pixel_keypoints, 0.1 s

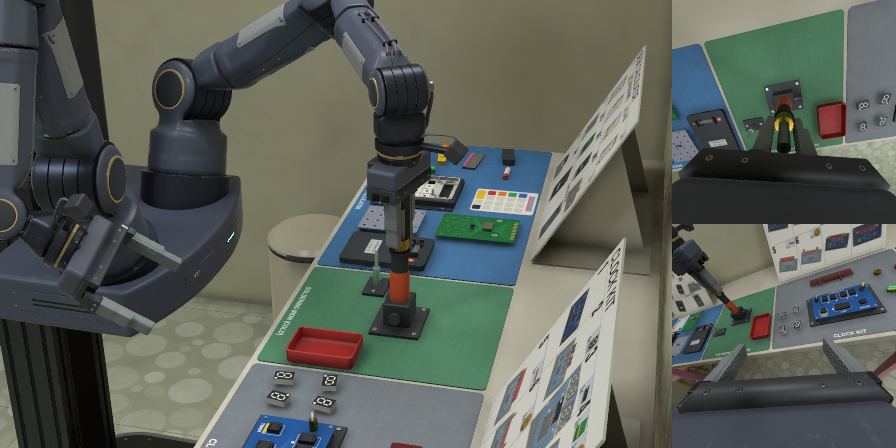R -237 91 1488, 86 47 19, -19 65 -73, 110. L 93 16 1645, 3 90 43, -52 38 -76, 26. Base. Camera 1675, -2 -90 -43

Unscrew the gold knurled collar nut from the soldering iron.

R241538500337552500307653500 L562402500559519506565511494 B500500500
